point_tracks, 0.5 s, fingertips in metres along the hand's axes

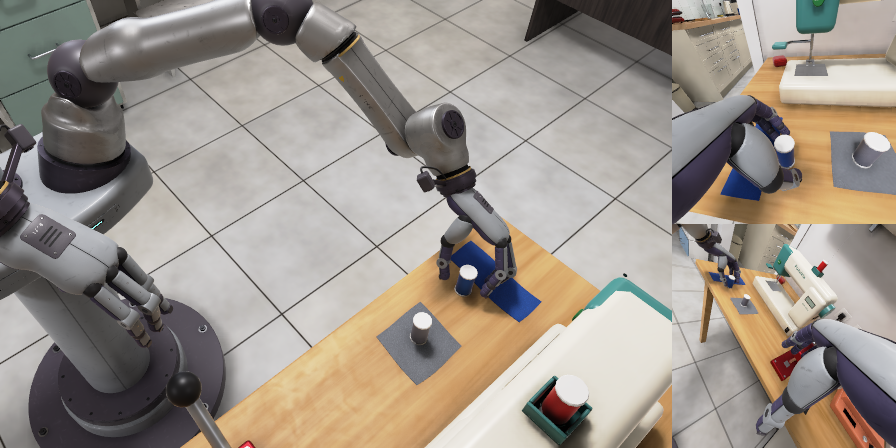R -263 87 662, 0 63 78, 94 25 -21, 106, tips 16 -12 136, 28 115 137, 6 116 138, -18 116 134. L 214 91 931, -21 90 40, -91 -32 26, 54, tips 17 -16 136, 26 -86 138, 6 -87 138, -15 -87 134. Camera 815, 0 -63 -78
0: (72.6, 234.3, 0.569)
1: (64.5, 282.3, 0.675)
2: (157.1, 312.6, 0.649)
3 thumb: (0.016, -0.012, 0.136)
4 index: (0.028, 0.115, 0.137)
5 middle: (0.006, 0.116, 0.138)
6 ring: (-0.018, 0.116, 0.134)
10: (488.4, 212.7, 0.883)
11: (443.9, 270.9, 0.940)
12: (487.5, 286.6, 0.921)
13 thumb: (0.017, -0.016, 0.136)
14 index: (0.026, -0.086, 0.138)
15 middle: (0.006, -0.087, 0.138)
16 ring: (-0.015, -0.087, 0.134)

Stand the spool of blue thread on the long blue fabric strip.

10: (488.4, 212.6, 0.883)
11: (453.5, 274.2, 0.936)
12: (477.7, 283.0, 0.925)
13 thumb: (0.017, -0.033, 0.136)
14 index: (0.024, -0.068, 0.138)
15 middle: (0.005, -0.068, 0.138)
16 ring: (-0.013, -0.072, 0.134)
